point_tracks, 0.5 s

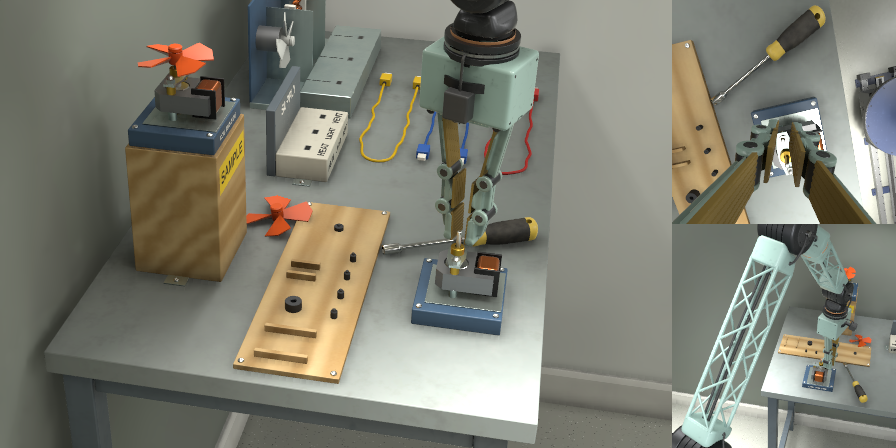R 167 -2 1431, -2 85 52, 85 29 -45, 17. Camera 841, 2 -85 -52
0: (471.6, 138.8, 1.368)
1: (450.9, 217.2, 1.439)
2: (476.5, 225.5, 1.422)

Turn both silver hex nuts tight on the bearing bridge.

0: (472.0, 121.0, 1.311)
1: (449.0, 206.8, 1.375)
2: (478.7, 209.0, 1.372)
